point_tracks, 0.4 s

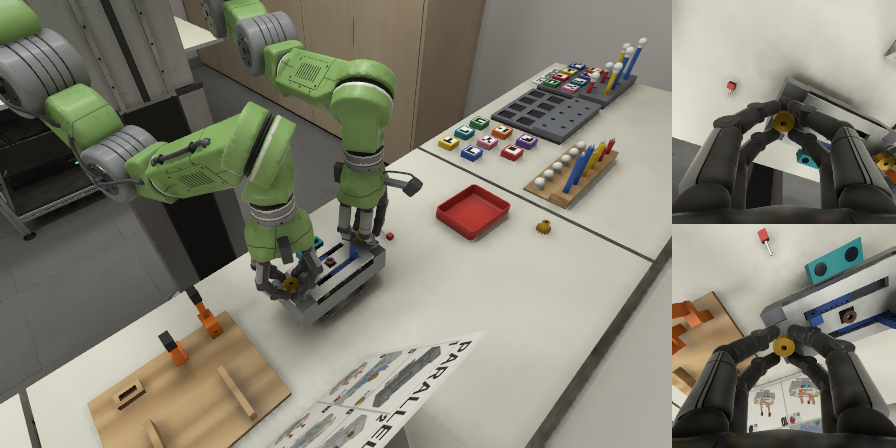R -72 92 601, 6 72 69, 95 -26 19, 8, tips 18 -11 147, 18 12 147, -18 12 147, -18 -13 146. L 50 14 673, 5 72 69, -42 65 -64, 7, tips 19 11 147, 18 -12 147, -18 -12 146, -18 13 147. Base. Camera 582, -6 -72 -69
0: (277.2, 227.3, 0.518)
1: (281.2, 283.6, 0.599)
2: (298.0, 278.6, 0.604)
3: (0.018, -0.011, 0.147)
4: (0.018, 0.012, 0.147)
5: (-0.018, 0.012, 0.147)
6: (-0.018, -0.013, 0.146)
10: (362.8, 176.5, 0.590)
11: (360.1, 235.8, 0.664)
12: (365.7, 226.0, 0.681)
13: (0.019, 0.011, 0.147)
14: (0.018, -0.012, 0.147)
15: (-0.018, -0.012, 0.146)
16: (-0.018, 0.013, 0.147)
base: (0.000, 0.000, 0.000)

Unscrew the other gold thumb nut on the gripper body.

0: (277.2, 227.3, 0.518)
1: (283.5, 282.9, 0.599)
2: (295.7, 279.2, 0.603)
3: (0.018, -0.005, 0.147)
4: (0.018, 0.005, 0.147)
5: (-0.018, 0.004, 0.147)
6: (-0.018, -0.006, 0.146)
10: (362.9, 176.6, 0.590)
11: (360.9, 234.6, 0.666)
12: (365.1, 227.2, 0.679)
13: (0.019, 0.004, 0.147)
14: (0.018, -0.003, 0.146)
15: (-0.018, -0.004, 0.146)
16: (-0.018, 0.004, 0.146)
